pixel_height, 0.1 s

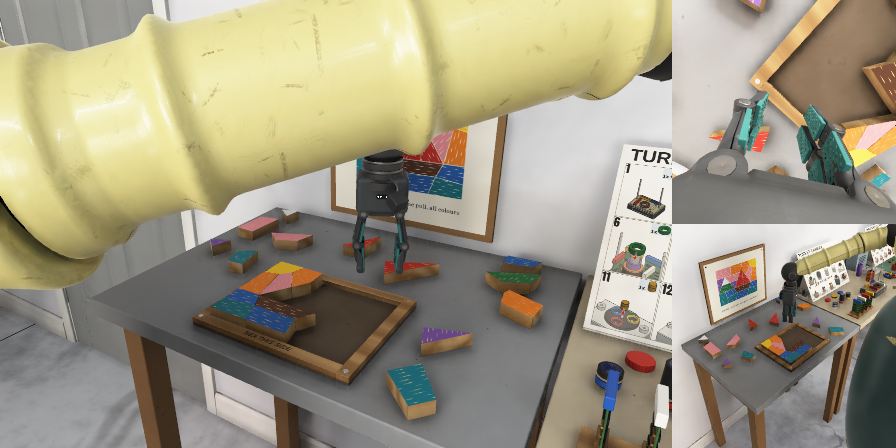R 70 370 758, -1 100 0, -100 -1 5, 50. Base. Camera 455, 0 38 93, 100 1 0

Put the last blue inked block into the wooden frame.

R405252085500545500500 B500500500
